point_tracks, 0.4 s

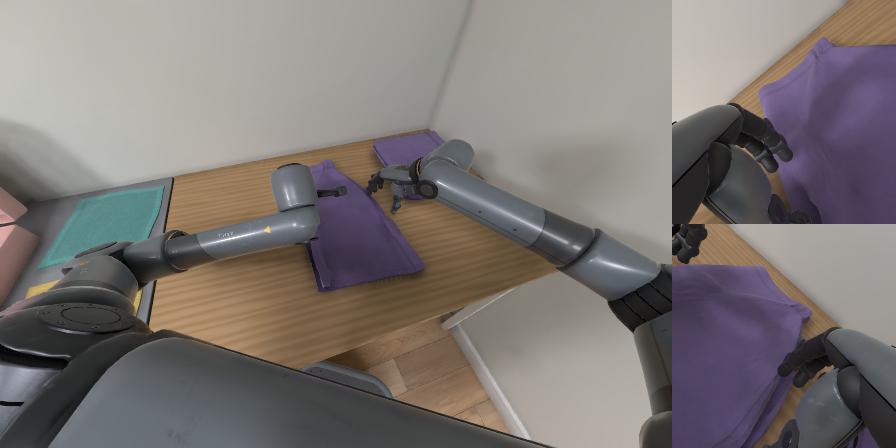R 136 -72 646, -12 61 78, -58 -68 45, 74, tips 17 1 124, 28 92 125, 6 92 125, -17 92 121. L -92 -32 605, -1 60 80, 32 76 -56, 49, tips 17 -14 123, 27 -80 124, 6 -80 125, -16 -80 121. Base. Head 14 52. Camera 520, 0 -61 -79
0: (395.8, 164.1, 0.553)
1: (393.5, 208.8, 0.625)
2: (371.4, 188.1, 0.668)
3: (0.017, 0.001, 0.124)
4: (0.028, 0.092, 0.125)
5: (0.006, 0.092, 0.125)
6: (-0.017, 0.092, 0.121)
10: (295.0, 177.5, 0.509)
11: (304.2, 221.0, 0.586)
12: (298.1, 202.2, 0.625)
13: (0.017, -0.014, 0.123)
14: (0.027, -0.080, 0.124)
15: (0.006, -0.080, 0.125)
16: (-0.016, -0.080, 0.121)
base: (0.000, 0.000, 0.000)
head: (0.244, 0.909)

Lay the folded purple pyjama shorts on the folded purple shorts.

0: (395.5, 166.8, 0.559)
1: (393.0, 210.8, 0.632)
2: (371.6, 190.0, 0.675)
6: (-0.016, 0.092, 0.121)
10: (293.7, 181.9, 0.519)
11: (302.6, 223.9, 0.596)
12: (297.2, 205.4, 0.635)
14: (0.027, -0.079, 0.124)
15: (0.006, -0.079, 0.125)
16: (-0.016, -0.079, 0.121)
head: (0.245, 0.909)
